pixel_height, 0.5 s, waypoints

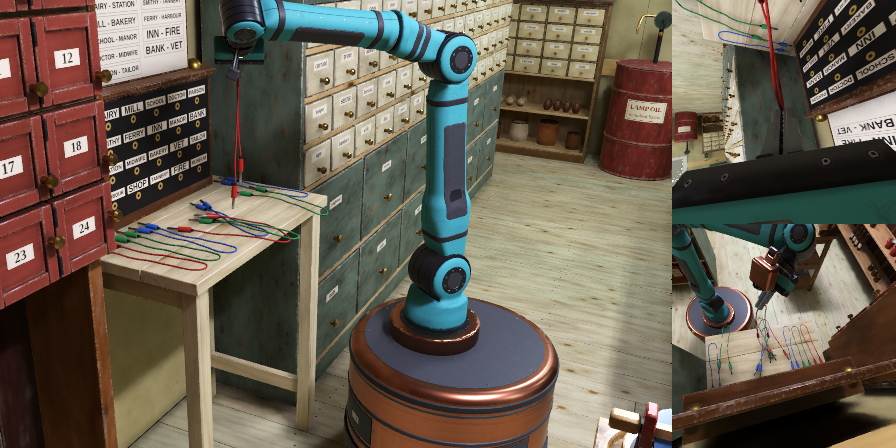R -224 289 1709, -14 64 75, -98 0 -19, 1. Camera 678, 1 36 93, 100 -4 0

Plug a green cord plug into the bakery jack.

R237071389500500500499
